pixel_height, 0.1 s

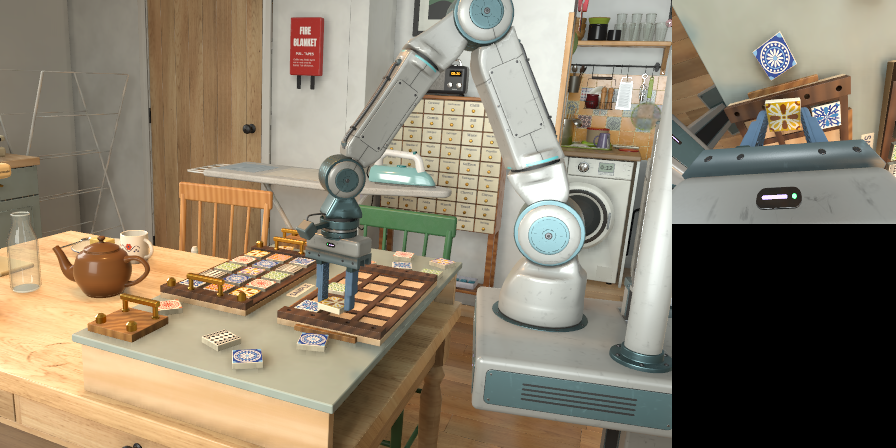R 15 385 1030, -1 100 0, -82 -1 57, 47. Base. Camera 556, 1 23 97, 100 -4 0

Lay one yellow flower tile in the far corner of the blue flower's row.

R360301165500488500491 B500500500
